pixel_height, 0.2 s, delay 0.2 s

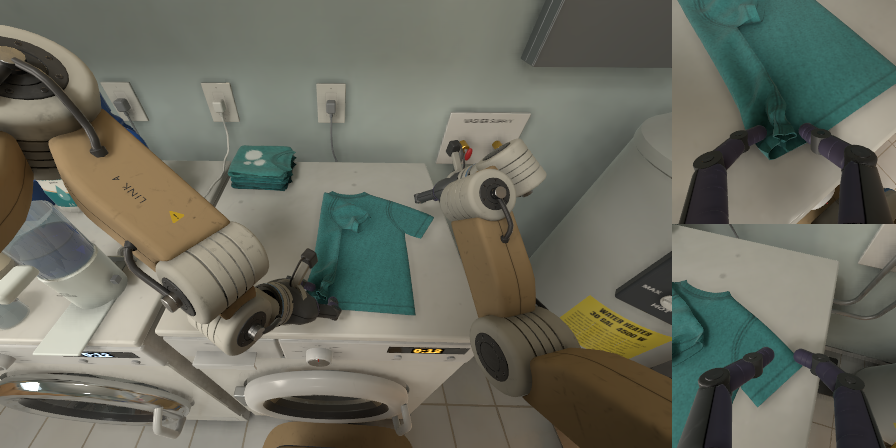R 217 405 474, -14 76 63, 98 0 22, 20, tips 0 -19 146, 0 18 146. L -29 463 260, 37 76 53, 81 0 -58, 34, tips 0 24 146, 0 -26 145. Base. Head 3 46. Camera 478, 0 72 69, 100 0 0

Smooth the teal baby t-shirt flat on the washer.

R429197073500500500501t500499500i500500500 L320294013500500501466t500484495i500524493 B500500500
